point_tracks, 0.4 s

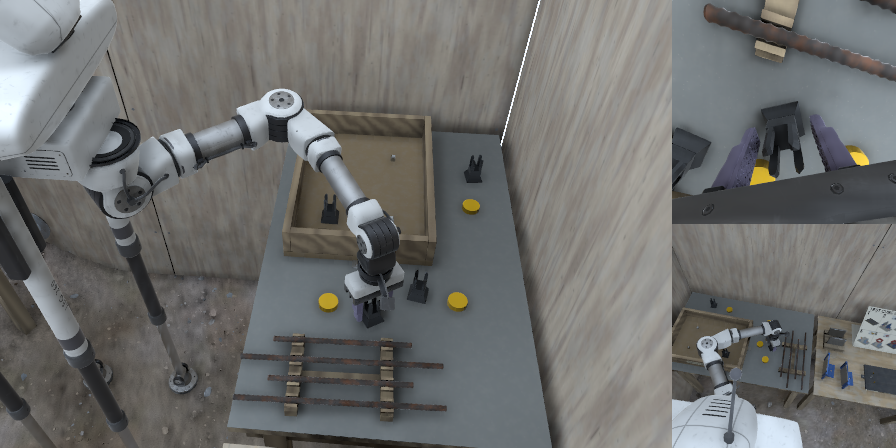R 76 180 1258, -1 69 73, -90 32 -31, 54. Base. Camera 1070, 1 -69 -73
0: (373.9, 272.5, 1.171)
1: (386.2, 301.9, 1.270)
2: (355.2, 314.7, 1.247)
base: (0.000, 0.000, 0.000)

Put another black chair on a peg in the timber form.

0: (373.8, 272.8, 1.172)
1: (377.9, 305.5, 1.264)
2: (363.6, 311.4, 1.253)
